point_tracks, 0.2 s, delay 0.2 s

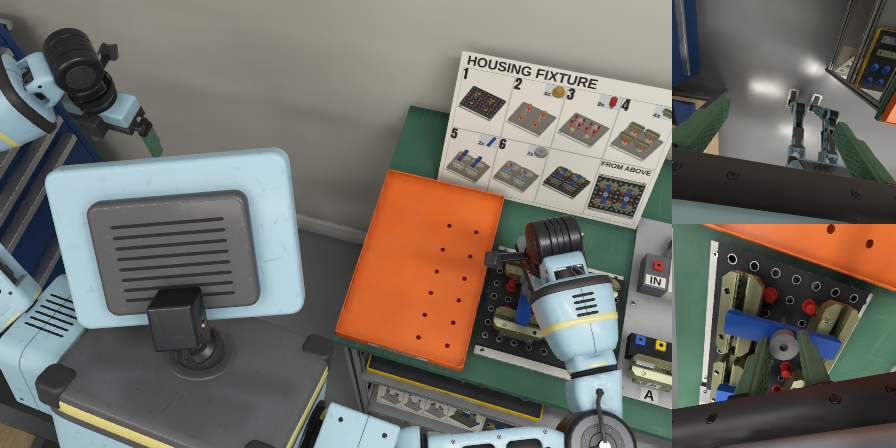R 359 118 1240, 8 45 89, -21 -87 46, 28. L -361 -142 1152, 8 45 89, 93 28 -22, 110. Base. Camera 1294, -8 -45 -89
0: (541.6, 260.9, 1.133)
1: (533.7, 298.8, 1.229)
2: (524.9, 275.0, 1.251)
10: (96.8, 97.6, 1.045)
11: (157.7, 150.0, 1.137)
12: (92.3, 131.3, 1.167)
base: (0.000, 0.000, 0.000)

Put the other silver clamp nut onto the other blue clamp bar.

0: (541.9, 261.6, 1.133)
1: (526.5, 291.6, 1.237)
2: (532.2, 283.3, 1.243)
10: (96.7, 97.7, 1.045)
11: (157.7, 150.2, 1.137)
12: (92.2, 131.4, 1.166)
